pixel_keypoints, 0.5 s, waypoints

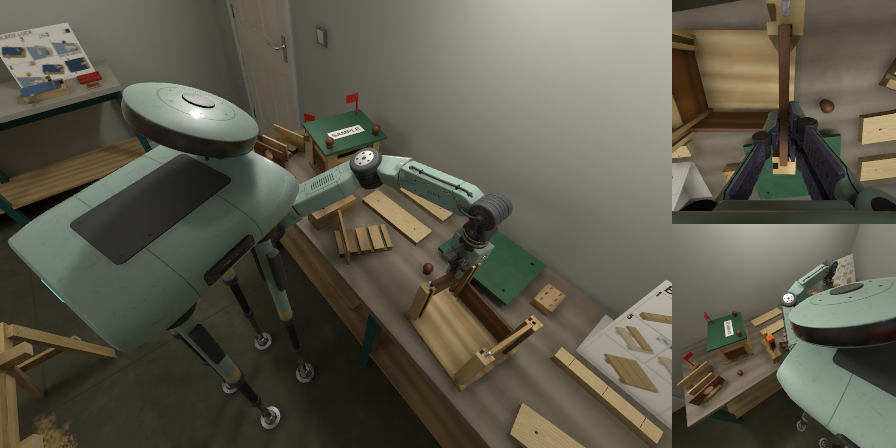R 339 130 874, 0 64 76, -48 -67 57, 9. Base. Camera 957, 0 -65 -76

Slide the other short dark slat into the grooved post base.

R623558582613594577608587570 B500500500
